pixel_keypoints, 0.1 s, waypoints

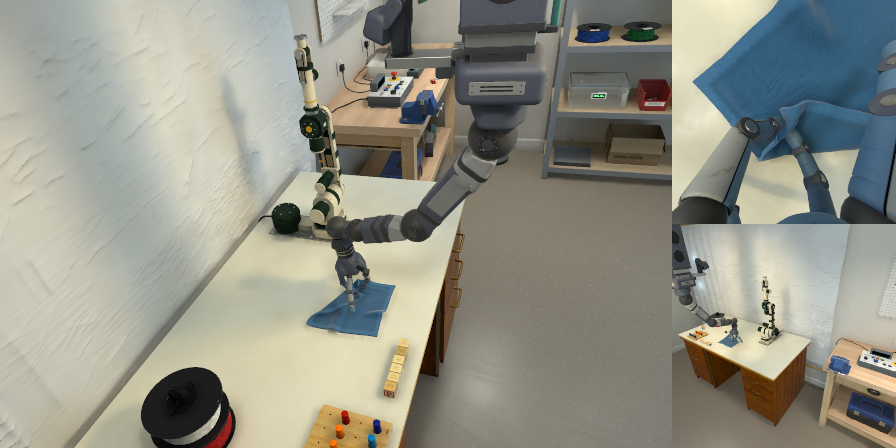R 76 220 1581, 28 83 48, -94 15 30, 5, tips 0 -9 147, 114 0 129, 0 12 147, -114 0 129. Base. Camera 1894, -12 -81 -57

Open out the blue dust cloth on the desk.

R512554500523595501519597499t500505499i500500500m500496500r501500500 B500500500
